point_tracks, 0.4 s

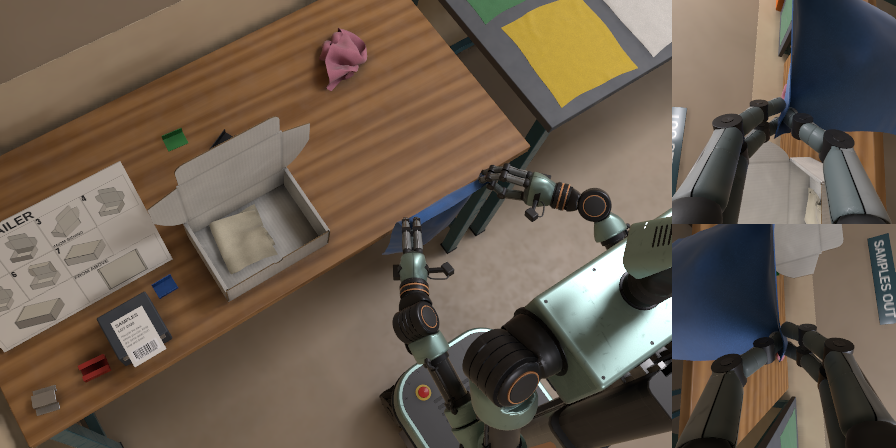R 337 -102 1639, -92 -26 29, -10 -58 -81, 0, tips 0 -7 146, 12 5 147, -12 3 147. L 162 4 1586, 2 -82 58, 9 57 81, 0, tips 0 6 147, 12 -6 147, -12 -5 148. Base. Camera 2476, 6 -37 -93
0: (539.9, 190.6, 1.604)
1: (485.8, 180.2, 1.647)
2: (486.4, 174.6, 1.631)
3: (0.000, -0.007, 0.146)
4: (0.012, 0.005, 0.147)
5: (-0.012, 0.003, 0.147)
10: (412.4, 272.3, 1.517)
11: (410.1, 227.4, 1.595)
12: (410.1, 222.1, 1.578)
13: (0.000, 0.006, 0.147)
14: (0.012, -0.006, 0.147)
15: (-0.012, -0.005, 0.148)
base: (0.000, 0.000, 0.000)

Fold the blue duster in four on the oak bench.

0: (527.3, 186.4, 1.636)
1: (475.0, 177.1, 1.685)
2: (475.2, 171.3, 1.670)
3: (0.000, 0.005, 0.141)
4: (0.012, -0.004, 0.143)
5: (-0.012, -0.006, 0.143)
10: (404.0, 264.8, 1.551)
11: (400.7, 223.2, 1.633)
12: (400.2, 217.5, 1.617)
13: (0.000, -0.007, 0.140)
14: (0.012, 0.004, 0.143)
15: (-0.012, 0.006, 0.143)
